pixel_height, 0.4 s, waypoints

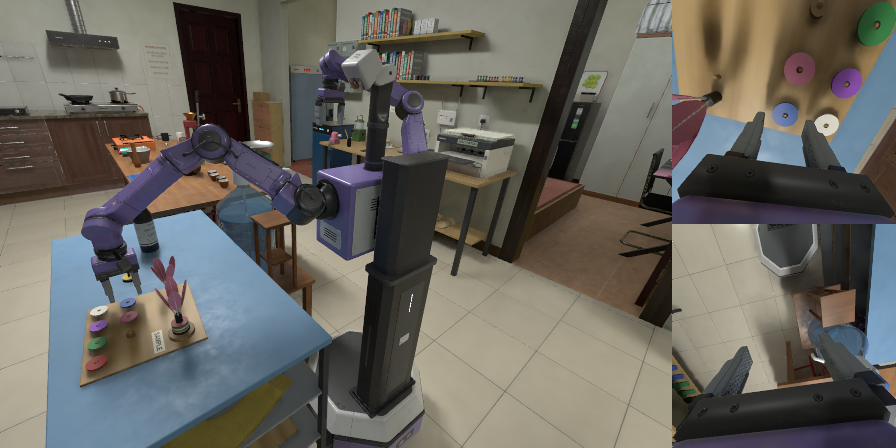R -19 147 1285, 0 100 0, -79 0 -61, 94. L -568 555 682, 0 100 0, -78 0 -63, 53. Base. Camera 604, 2 42 91, 100 -4 0

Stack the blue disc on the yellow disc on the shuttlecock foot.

R329121457 L126299028499500500500 B500500500
